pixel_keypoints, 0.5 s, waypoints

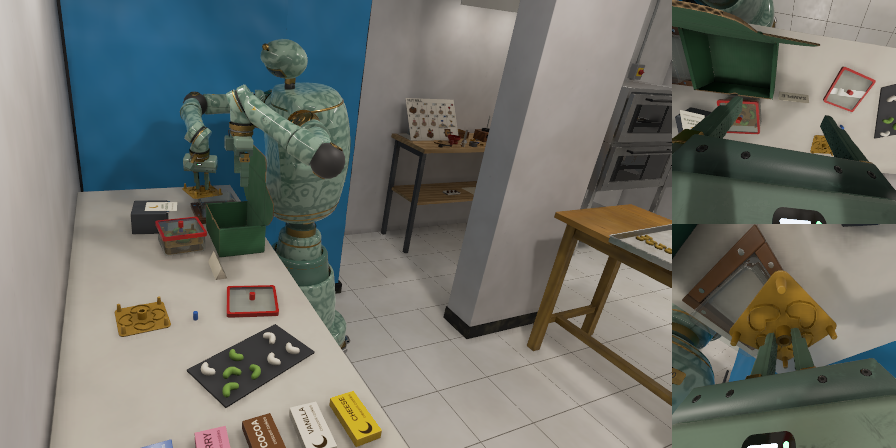R -493 -142 1707, -11 77 62, -99 -6 -10, 21. L -275 -140 1337, -10 91 40, 33 41 -85, 110. Base. Camera 715, 10 -91 -40

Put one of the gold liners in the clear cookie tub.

R376402500384446498377444502 L405365500
